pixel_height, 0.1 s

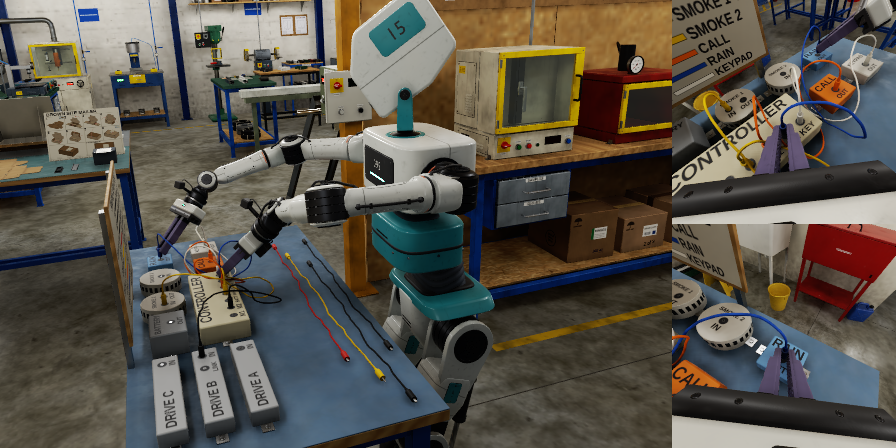R -572 659 1662, -53 70 -47, -66 0 75, 11. L -334 639 1435, -69 70 19, 27 1 96, 11. Base. Camera 720, -1 34 94, 100 4 0

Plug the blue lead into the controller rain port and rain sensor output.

R162250055501500499489 L223272075500500499489 B500500500
